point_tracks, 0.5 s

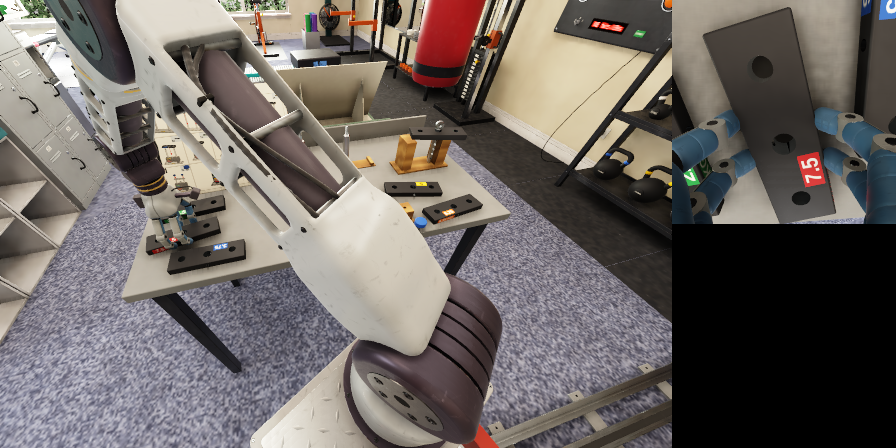R -412 23 682, 1 70 71, 20 70 -69, 54, tips 18 -40 146, 18 30 146, -18 39 146, -18 -31 146. Base. Head -41 46. Camera 1328, 0 -69 -72
0: (159.9, 197.1, 0.597)
1: (185.2, 222.0, 0.708)
2: (179.4, 241.6, 0.657)
3: (0.018, -0.040, 0.146)
4: (0.018, 0.030, 0.146)
5: (-0.018, 0.039, 0.146)
6: (-0.018, -0.031, 0.146)
base: (0.000, 0.000, 0.000)
head: (-0.707, 0.804)

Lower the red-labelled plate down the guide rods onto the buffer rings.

0: (149.3, 167.0, 0.538)
1: (178.4, 200.9, 0.644)
2: (172.4, 216.7, 0.604)
3: (0.018, -0.008, 0.137)
4: (0.018, -0.014, 0.125)
5: (-0.018, -0.007, 0.129)
6: (-0.018, 0.013, 0.126)
